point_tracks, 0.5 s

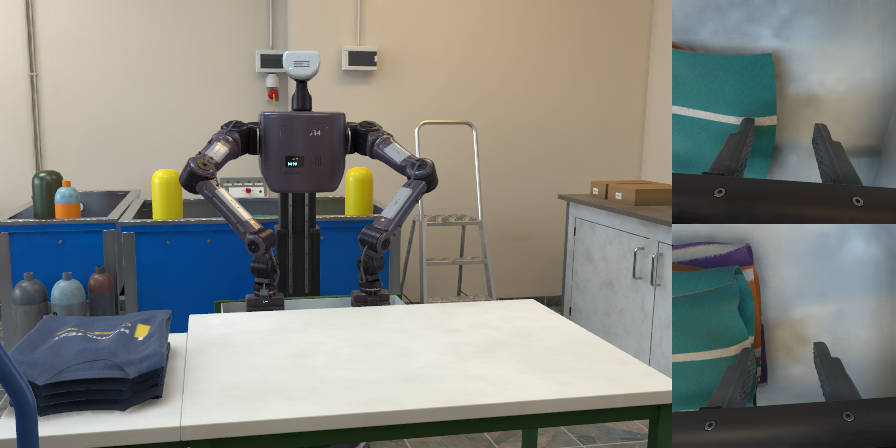R -210 329 2117, 0 99 15, -99 3 -16, 51. L 104 323 2164, 0 99 16, 99 -2 16, 51. Base. Camera 1349, 0 -99 -16
0: (264.0, 294.2, 2.098)
1: (276.5, 332.8, 2.123)
2: (252.7, 334.0, 2.111)
10: (369.4, 290.7, 2.145)
11: (380.3, 328.4, 2.170)
12: (357.6, 329.5, 2.159)
base: (0.000, 0.000, 0.000)

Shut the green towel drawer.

0: (263.9, 290.4, 2.097)
1: (276.4, 329.0, 2.121)
2: (252.6, 330.2, 2.110)
10: (369.7, 286.8, 2.144)
11: (380.6, 324.6, 2.168)
12: (357.9, 325.7, 2.157)
